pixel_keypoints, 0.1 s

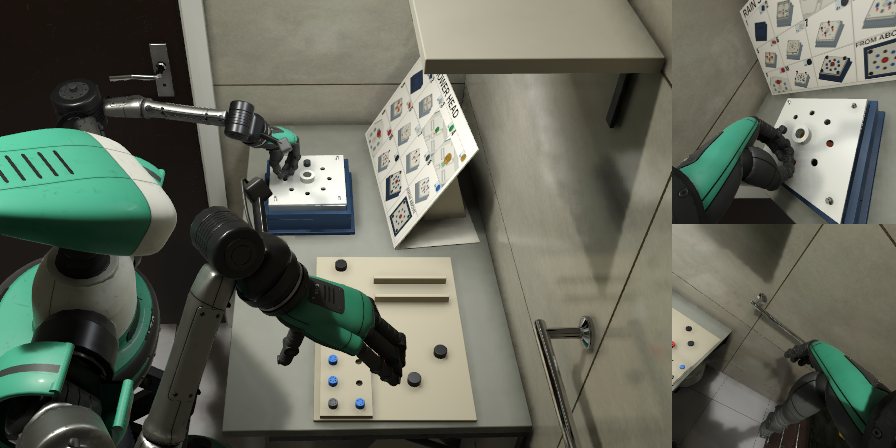R 3 147 817, -1 72 69, 100 0 1, 96, tips 15 -12 123, 21 106 124, 4 106 125, -13 107 122, -28 104 102. L -114 -118 1649, 0 71 71, -62 55 -56, 8, tips 14 -35 124, 24 -57 125, 6 -58 125, -10 -43 56, -22 -41 51. Base. Camera 1154, 1 -72 -69

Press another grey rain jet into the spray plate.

R503588500 L446358501445426502451418500t501484494i498509497m500509496r500500500l500500500 B500500500
